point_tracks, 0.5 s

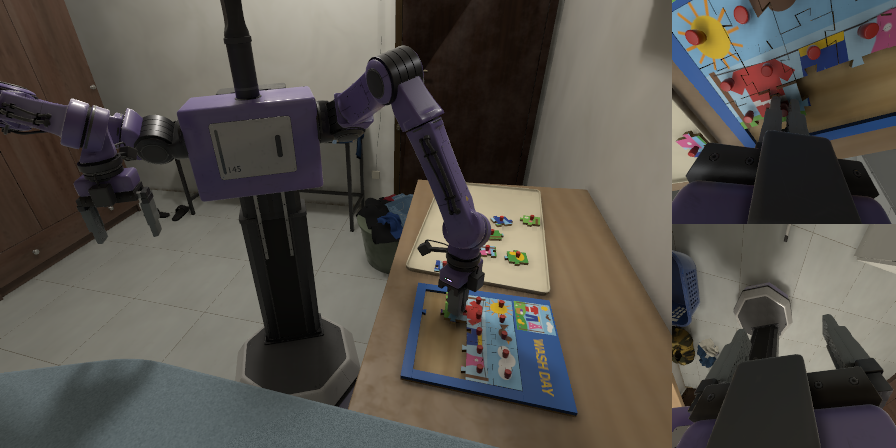R -410 15 736, 7 86 50, -99 13 -9, 94. L 277 190 855, 7 86 50, -74 38 -55, 11. Base. Camera 649, -7 -86 -50
0: (104.6, 174.4, 0.676)
1: (157.4, 226.9, 0.742)
2: (97.5, 234.7, 0.731)
10: (461.1, 263.6, 0.795)
11: (451.9, 309.2, 0.846)
12: (459.6, 302.5, 0.863)
base: (0.000, 0.000, 0.000)

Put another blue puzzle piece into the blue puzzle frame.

0: (104.5, 174.4, 0.676)
1: (157.2, 226.8, 0.742)
2: (97.3, 234.7, 0.731)
10: (460.7, 266.7, 0.799)
11: (453.0, 310.7, 0.854)
12: (457.9, 306.3, 0.865)
